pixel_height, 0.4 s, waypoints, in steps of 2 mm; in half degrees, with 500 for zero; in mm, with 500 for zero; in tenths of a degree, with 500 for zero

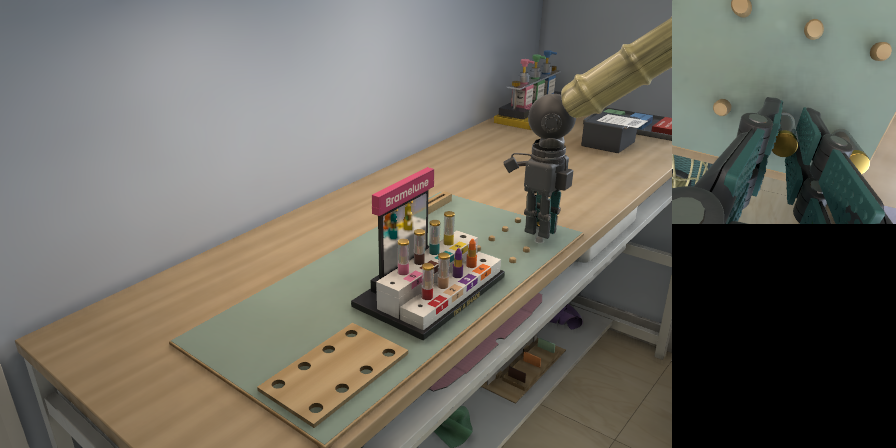R 395 613 1200, 0 100 0, 69 0 73, 16. Base. Camera 1519, -2 44 90, 100 5 0

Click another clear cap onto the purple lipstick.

R538209473500500500485 B500500500
